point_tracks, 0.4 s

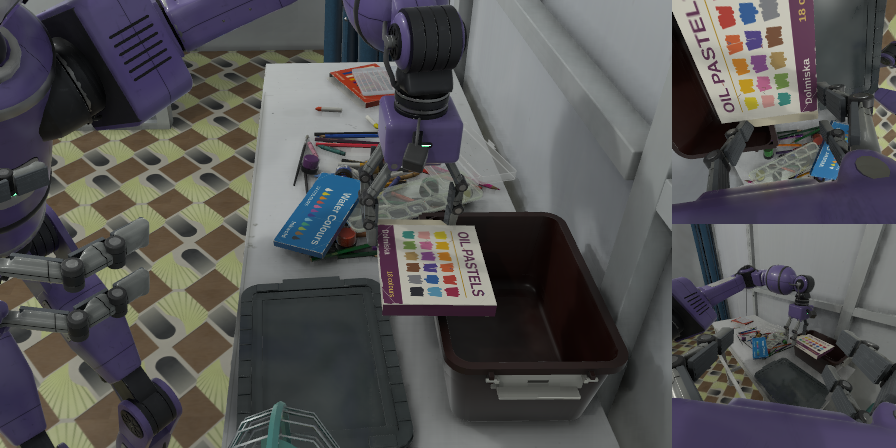R -206 -11 569, 63 -40 67, 76 51 -41, 128. L 99 -6 888, -1 81 59, -100 3 -5, 94. Camera 693, 0 -81 -59
0: (-49.6, 274.9, 0.489)
1: (42.1, 169.5, 0.599)
2: (149.0, 256.3, 0.539)
10: (416.7, 139.2, 0.817)
11: (366.6, 220.0, 0.885)
12: (451.9, 217.5, 0.891)

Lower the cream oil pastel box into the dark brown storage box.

0: (-49.6, 275.3, 0.489)
1: (42.0, 169.7, 0.599)
2: (149.0, 256.5, 0.539)
10: (487.5, 140.3, 0.827)
11: (435.4, 220.0, 0.896)
12: (515.9, 217.6, 0.900)
